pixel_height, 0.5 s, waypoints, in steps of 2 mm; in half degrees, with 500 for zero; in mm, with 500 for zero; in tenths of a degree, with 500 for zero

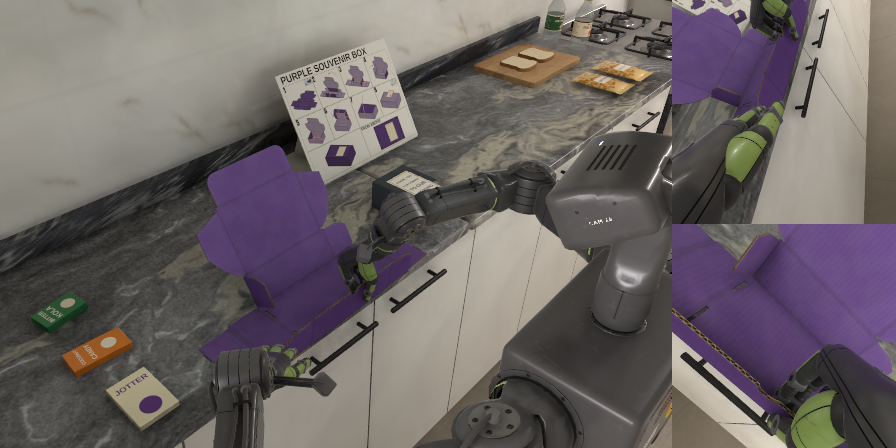R 50 816 937, 13 99 -9, -80 16 58, 0, tips 15 35 123, 22 49 125, 5 48 124, -12 45 121, -28 49 110. L -94 802 650, -1 100 2, -10 2 -99, 30, tips 55 -104 74, 27 -144 97, 4 -154 102, -17 -145 97, -39 -123 85. Base. Camera 1759, 0 57 82, 100 0 0

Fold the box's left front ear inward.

R361296468500500499500t498524490i497482491m500499500r501499499l500500500 L292395467490501500500t500500500m500500500r499501501l500500500 B500500500
